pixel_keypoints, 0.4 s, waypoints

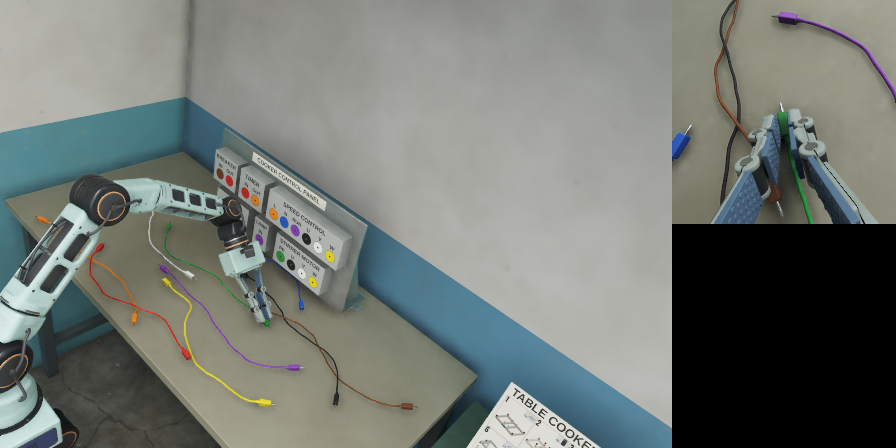R -190 231 1448, 34 94 4, -70 28 -66, 11. Base. Camera 1072, 20 -80 -57

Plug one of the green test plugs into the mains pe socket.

R400540471424601476419606480 B500500500
